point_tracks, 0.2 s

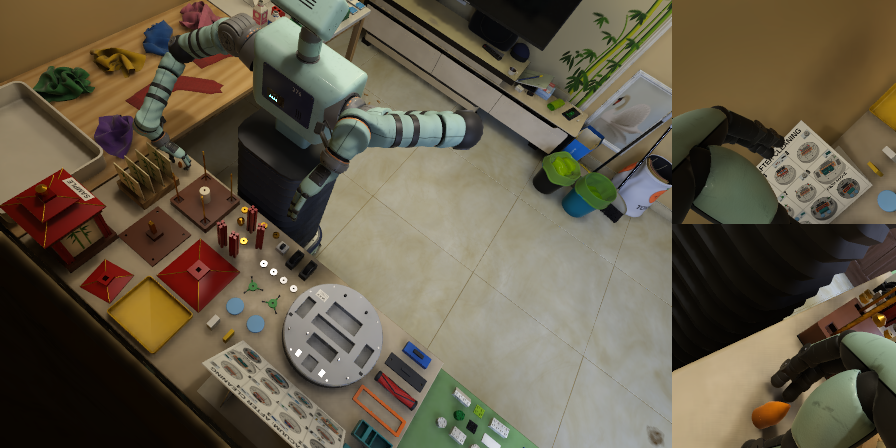R -597 -231 1514, -22 48 85, 91 42 -1, 42, tips 13 12 105, 20 67 106, 5 65 105. L -70 -51 914, -22 49 84, 58 -63 52, 81, tips 13 10 103, 18 -89 104, 3 -90 105. Base. Camera 1320, 22 -48 -85
0: (174.9, 142.1, 1.412)
1: (171.6, 159.2, 1.514)
2: (186.2, 166.1, 1.514)
3: (0.013, 0.012, 0.105)
4: (0.020, 0.067, 0.106)
5: (0.005, 0.065, 0.105)
10: (313.8, 169.5, 0.812)
11: (317.6, 188.0, 0.940)
12: (290.5, 214.2, 0.888)
13: (0.013, 0.010, 0.103)
14: (0.018, -0.089, 0.104)
15: (0.003, -0.090, 0.105)
base: (0.000, 0.000, 0.000)

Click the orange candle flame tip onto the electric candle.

0: (175.0, 142.5, 1.414)
1: (172.4, 159.9, 1.516)
2: (185.4, 166.0, 1.516)
3: (0.013, 0.016, 0.105)
4: (0.020, 0.064, 0.106)
5: (0.005, 0.063, 0.105)
10: (313.8, 169.6, 0.812)
11: (317.6, 188.0, 0.940)
12: (290.5, 214.2, 0.888)
